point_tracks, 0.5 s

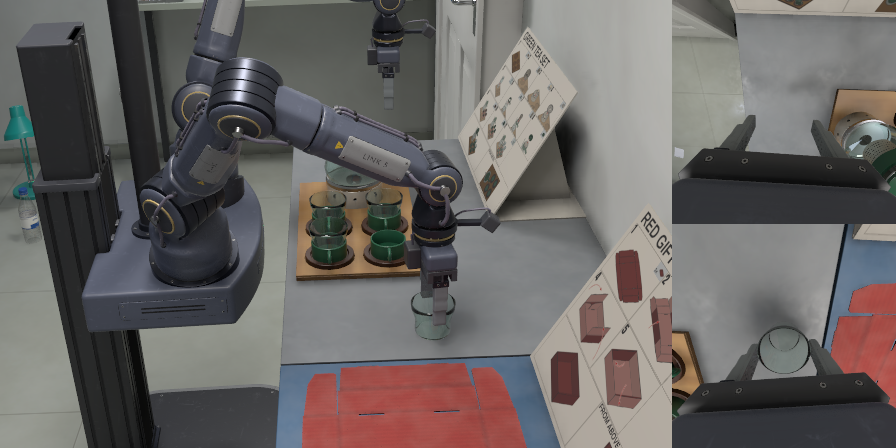R 156 128 1473, 4 88 48, 14 47 -87, 71. L 116 -281 2023, 3 88 47, -3 47 -88, 80. Base. Camera 871, -3 -88 -48
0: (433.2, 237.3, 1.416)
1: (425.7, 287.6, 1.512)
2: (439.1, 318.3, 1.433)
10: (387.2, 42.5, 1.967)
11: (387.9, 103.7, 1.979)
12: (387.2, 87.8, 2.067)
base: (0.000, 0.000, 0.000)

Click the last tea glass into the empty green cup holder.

0: (427.5, 212.9, 1.423)
1: (422.3, 266.2, 1.515)
2: (433.9, 291.9, 1.445)
10: (387.3, 42.5, 1.966)
11: (388.0, 103.8, 1.979)
12: (387.3, 87.8, 2.067)
